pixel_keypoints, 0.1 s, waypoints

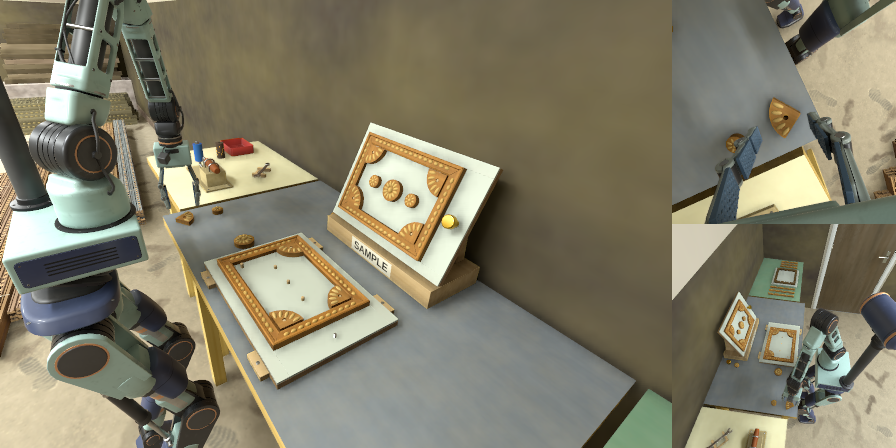R -485 -75 1115, -4 87 49, -93 15 -34, 72. Base. Camera 558, 4 -87 -49

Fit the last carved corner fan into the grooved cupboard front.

R339410502363461503329467501 B500500500
